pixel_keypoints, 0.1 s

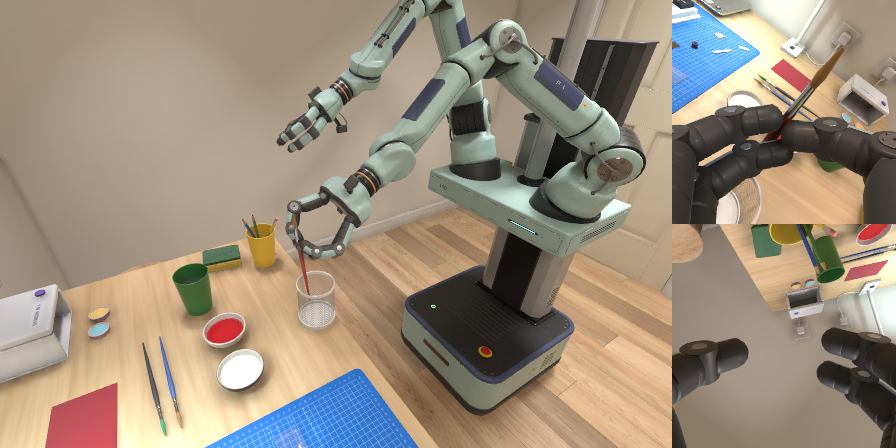R -129 -204 871, -73 68 -9, 35 26 -90, 57, tips 0 -40 166, 15 39 167, -15 39 167. L -73 43 664, -69 66 -29, -72 -68 14, 0, tips 0 9 159, 15 -10 160, -15 -4 160. Camera 582, 0 -86 -52

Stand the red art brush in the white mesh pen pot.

R483331501445376504451378497t500500500i500500500m500500500 L504491520457544519466558518t500498500i500504497m500502499
